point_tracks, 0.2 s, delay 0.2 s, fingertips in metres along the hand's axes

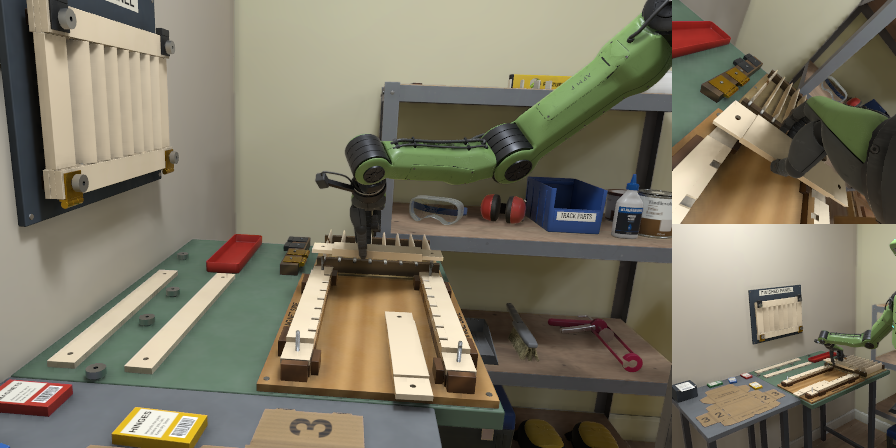R 54 47 1036, 4 96 28, 8 -28 96, 42, tips 14 19 124, 23 75 125, 6 75 126, -10 42 56. Base. Camera 364, 4 -97 -23
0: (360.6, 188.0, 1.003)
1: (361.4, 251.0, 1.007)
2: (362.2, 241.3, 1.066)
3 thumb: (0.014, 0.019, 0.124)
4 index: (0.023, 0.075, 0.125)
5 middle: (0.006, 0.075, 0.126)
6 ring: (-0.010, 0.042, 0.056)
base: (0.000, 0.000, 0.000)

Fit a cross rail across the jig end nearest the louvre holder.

0: (361.0, 195.7, 1.007)
1: (361.3, 257.3, 1.017)
2: (362.3, 249.7, 1.062)
3 thumb: (0.019, 0.056, 0.112)
4 index: (0.022, 0.055, 0.120)
5 middle: (0.005, 0.056, 0.119)
